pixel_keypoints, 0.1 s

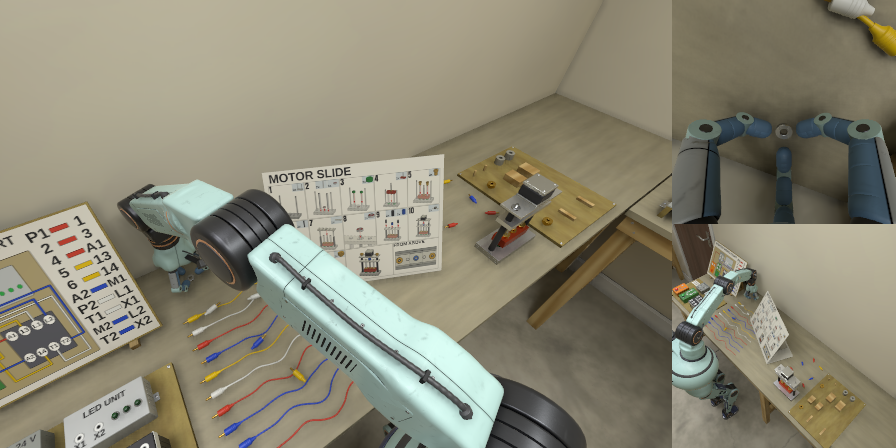R -377 137 820, 1 67 74, -83 41 -37, 30, tips 0 -23 132, 20 11 132, -20 12 132. Base. Camera 696, 0 -67 -74

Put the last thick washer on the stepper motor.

R337538507363574504347586508t500500500i500500500m500500500 B500500500
